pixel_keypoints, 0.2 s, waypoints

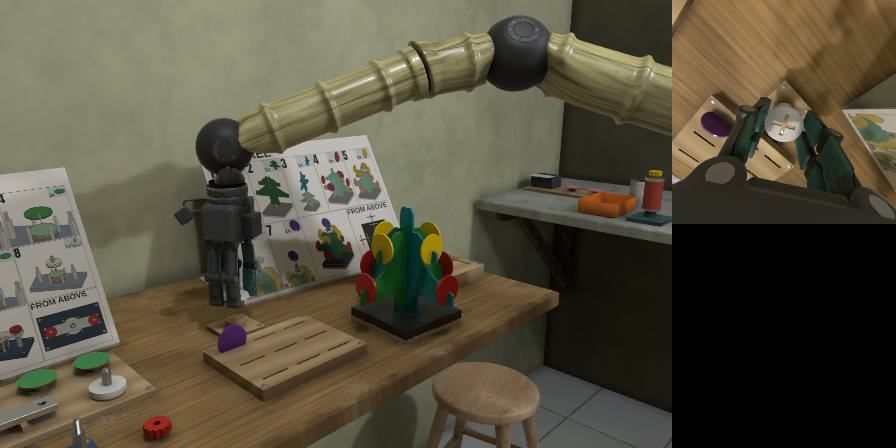R -166 106 944, 1 97 25, 30 -24 92, 45. Camera 411, -2 -97 -25

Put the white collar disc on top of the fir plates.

R399434485395553488412536482
